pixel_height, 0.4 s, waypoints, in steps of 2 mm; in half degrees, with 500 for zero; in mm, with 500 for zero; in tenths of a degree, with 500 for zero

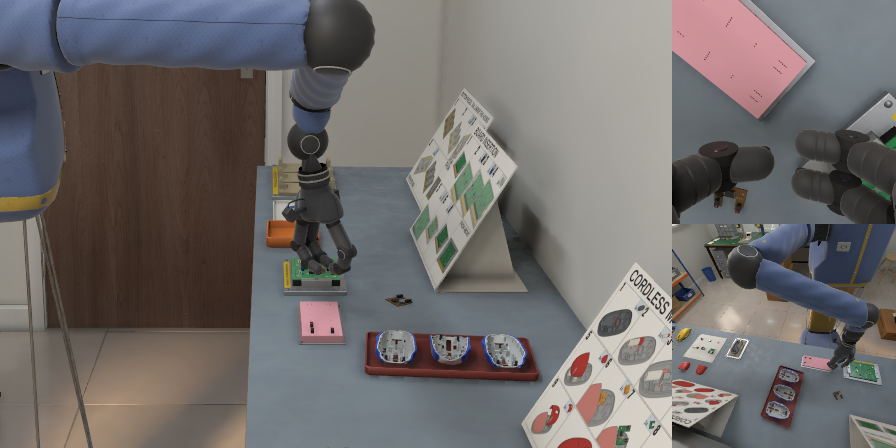R 4 706 2052, 17 98 3, -64 9 76, 13, tips 0 -19 158, 15 17 161, -15 16 160. Base. Camera 1554, 1 29 96, 100 -2 0

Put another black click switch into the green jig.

R319294421512574485501t500501500i500500500m500500500 B500500500
